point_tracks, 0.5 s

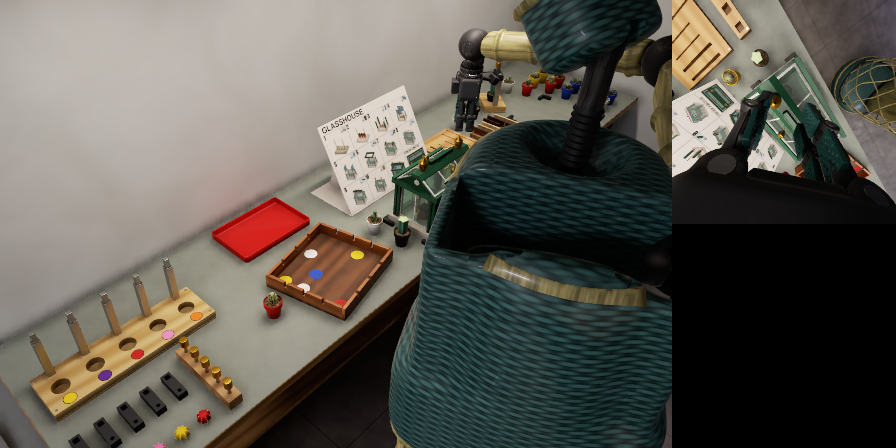R 376 -302 1704, 1 78 63, -12 62 -77, 40. Base. Camera 1134, 0 -79 -62
0: (468.5, 82.3, 1.629)
1: (462.5, 115.4, 1.728)
2: (463.6, 125.4, 1.681)
base: (0.000, 0.000, 0.000)

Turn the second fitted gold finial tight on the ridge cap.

0: (485.4, 80.1, 1.536)
1: (478.0, 115.3, 1.634)
2: (479.7, 125.8, 1.588)
